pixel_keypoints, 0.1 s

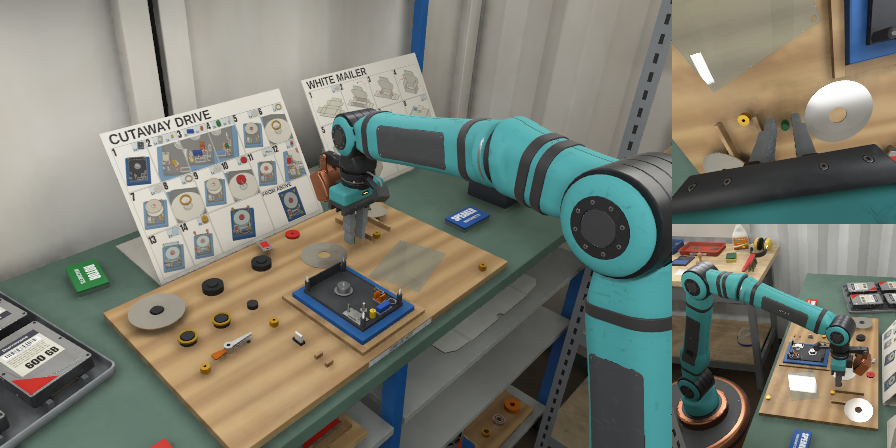R 39 24 1167, -2 86 50, -72 34 -60, 22. Base. Camera 647, 1 -86 -51

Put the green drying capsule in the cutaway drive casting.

R520438500524510498511520501 B500500500
